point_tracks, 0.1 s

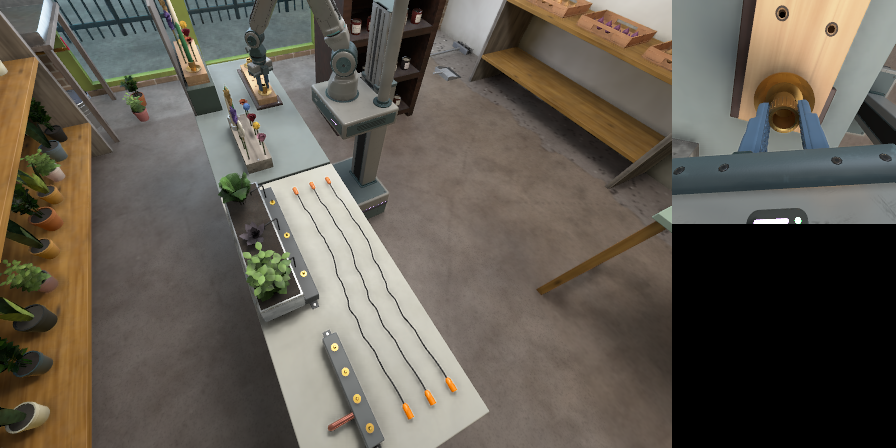R -358 -681 1390, -4 55 83, 70 -58 41, 28. Base. Camera 873, 4 -55 -83
0: (258.3, 60.9, 1.290)
1: (259.1, 87.7, 1.380)
2: (266.8, 84.1, 1.400)
base: (0.000, 0.000, 0.000)

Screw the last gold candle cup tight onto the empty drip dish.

0: (258.3, 61.3, 1.292)
1: (258.6, 86.6, 1.389)
2: (267.4, 85.8, 1.396)
